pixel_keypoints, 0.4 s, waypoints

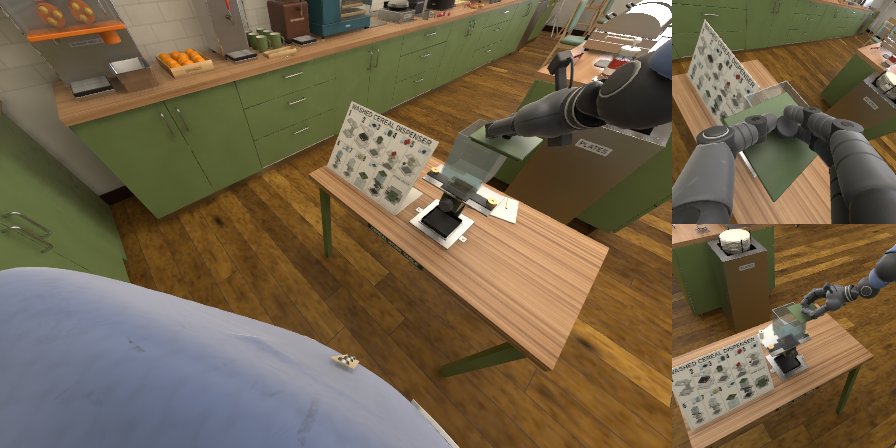R 382 -213 491, 17 -27 95, 97 -15 -21, 14, tips 0 -20 176, 15 9 174, -15 25 178. Base. Camera 686, 0 -62 -78

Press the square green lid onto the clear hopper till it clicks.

R695317614656338586666334592t500512495i500500500m500479492 B500500500
